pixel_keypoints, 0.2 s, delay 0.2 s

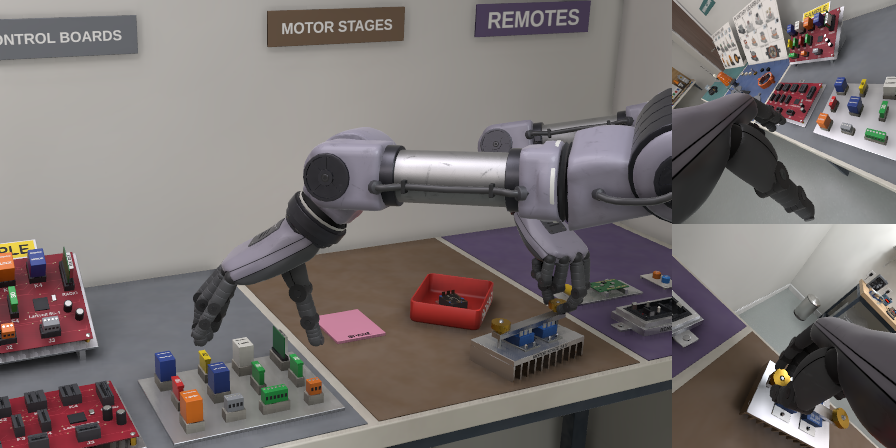R 321 110 1412, -2 95 32, 58 27 -77, 18, tips 15 31 124, 22 64 125, 5 64 125, -11 40 62, -27 37 56. L -80 116 1061, -2 95 32, 99 7 -16, 96, tips 15 12 123, 26 -105 124, 5 -106 125, -16 -106 122, -40 -102 103. Base. Camera 1483, 2 -95 -32

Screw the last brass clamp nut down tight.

R728495499722608496720617502t502517495i499491497m500492497r500501495l500501497 L425501500 B500500500
